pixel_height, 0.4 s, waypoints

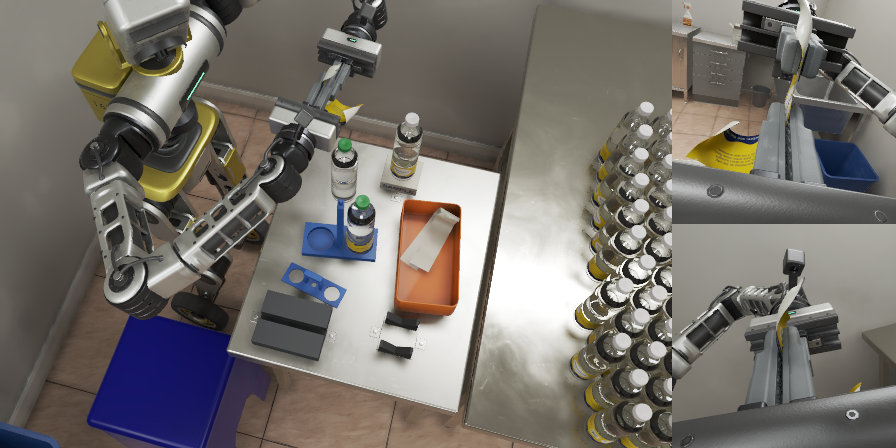R -16 909 703, 37 0 93, 93 0 -37, 2. L -10 955 714, -37 0 -93, -93 0 37, 2. Base. Camera 1393, 0 90 43, 100 0 0

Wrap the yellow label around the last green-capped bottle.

R326080484500500500498 L329091437500500500514 B500500500
